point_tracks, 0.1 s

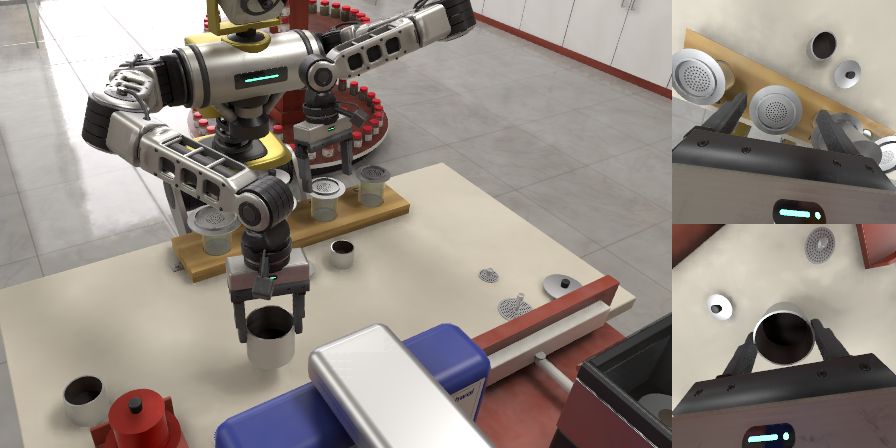R -98 155 877, -2 87 49, -96 12 -25, 72. L -17 -94 1179, 8 88 47, -72 37 -58, 98. Base. Camera 737, 4 -81 -58
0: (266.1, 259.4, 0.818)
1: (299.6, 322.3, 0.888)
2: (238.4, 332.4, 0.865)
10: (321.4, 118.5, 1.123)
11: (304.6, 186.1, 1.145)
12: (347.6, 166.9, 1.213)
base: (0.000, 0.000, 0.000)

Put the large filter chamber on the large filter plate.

0: (255.3, 226.8, 0.831)
1: (285.9, 291.3, 0.901)
2: (231.9, 299.5, 0.880)
10: (327.9, 121.7, 1.092)
11: (314.4, 186.9, 1.128)
12: (347.0, 173.6, 1.174)
